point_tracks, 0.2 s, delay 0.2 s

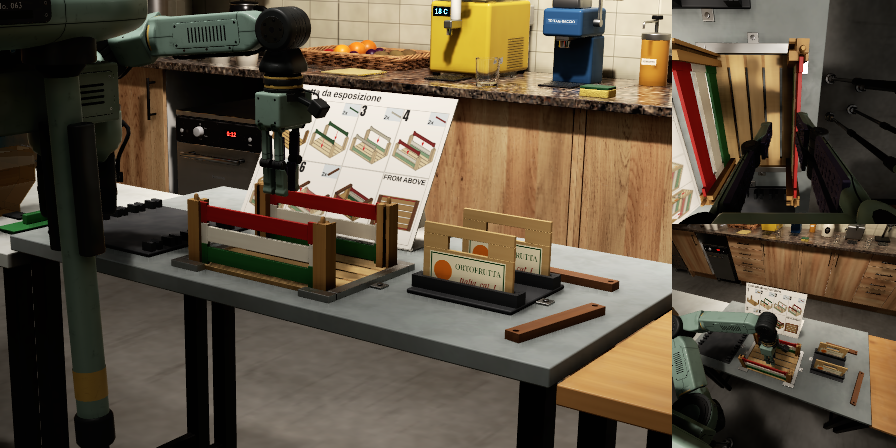R -84 -69 1819, 0 97 24, -60 19 -78, 30. Base. Camera 522, 1 -97 -24
0: (282.7, 107.1, 1.791)
1: (293.0, 178.3, 1.838)
2: (273.3, 183.1, 1.800)
base: (0.000, 0.000, 0.000)

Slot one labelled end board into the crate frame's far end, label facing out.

0: (283.6, 107.5, 1.791)
1: (293.5, 178.7, 1.839)
2: (273.9, 183.5, 1.800)
base: (0.042, -0.066, 0.000)
